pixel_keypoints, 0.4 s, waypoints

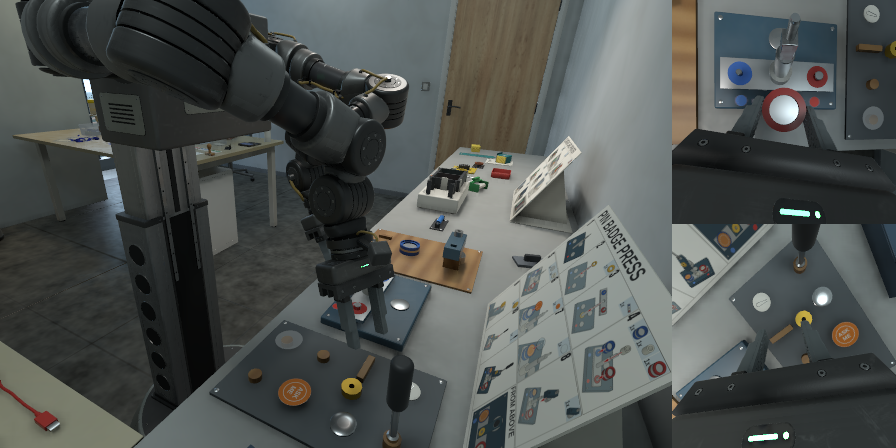R 47 164 538, 19 98 10, -79 21 -58, 46. L 18 82 771, 38 92 4, -61 28 -74, 55. Base. Camera 451, 3 -92 -38

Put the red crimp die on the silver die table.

R516545502545646501513672502 L482502385503594401514570410 B500500500
